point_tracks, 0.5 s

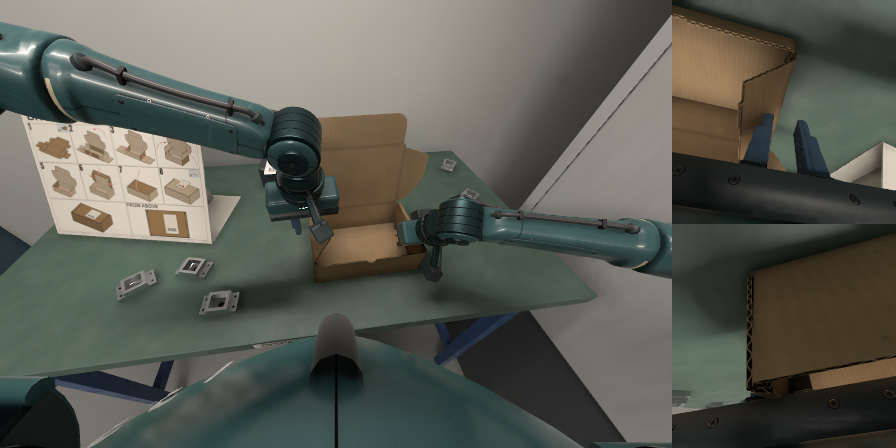R 174 32 556, -9 17 98, -99 11 -11, 9. L -58 6 447, -5 48 87, -98 12 -12, 24. Base. Head 0 46. Camera 445, 0 -70 -72
0: (429.6, 228.8, 0.439)
1: (410.6, 235.4, 0.558)
2: (399.6, 236.7, 0.555)
10: (300.8, 188.7, 0.342)
11: (294.9, 227.3, 0.444)
12: (317.1, 224.5, 0.449)
base: (0.000, 0.000, 0.000)
head: (0.001, 0.798)

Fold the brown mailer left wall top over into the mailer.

0: (429.3, 229.6, 0.441)
1: (409.5, 236.3, 0.559)
2: (400.3, 237.3, 0.557)
10: (306.6, 197.2, 0.356)
11: (292.0, 233.7, 0.456)
12: (328.4, 229.0, 0.465)
